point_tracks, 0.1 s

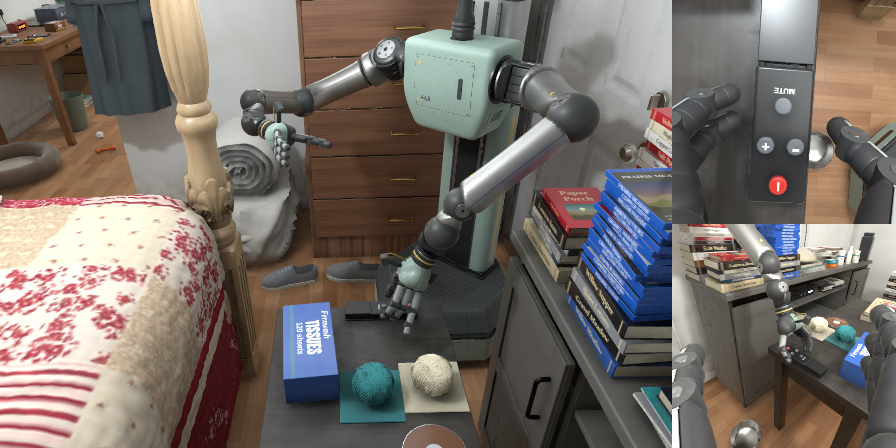R -80 -200 1328, 70 42 -58, -71 29 -64, 126, tips 0 -75 145, 23 74 147, 0 74 147, -23 74 147. L 137 198 1226, -43 77 48, 0 -53 85, 70, tips 0 45 145, 23 -42 147, 0 -43 147, -23 -100 131. Camera 1452, -3 -85 -53
0: (277.2, 134.2, 1.398)
1: (325.0, 143.3, 1.375)
2: (284.1, 153.8, 1.281)
3: (0.000, -0.075, 0.145)
4: (0.023, 0.074, 0.147)
5: (0.000, 0.074, 0.147)
6: (-0.023, 0.074, 0.147)
10: (415.1, 268.0, 1.168)
11: (388.6, 291.3, 1.264)
12: (392.2, 315.5, 1.187)
13: (0.000, 0.045, 0.145)
14: (0.023, -0.042, 0.147)
15: (0.000, -0.043, 0.147)
16: (-0.023, -0.100, 0.131)

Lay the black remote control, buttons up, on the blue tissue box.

0: (277.3, 134.1, 1.398)
1: (325.1, 143.2, 1.375)
2: (284.2, 153.7, 1.281)
10: (414.1, 272.1, 1.175)
11: (387.8, 295.1, 1.270)
12: (391.4, 319.3, 1.194)
14: (0.023, -0.043, 0.147)
16: (-0.023, -0.103, 0.128)
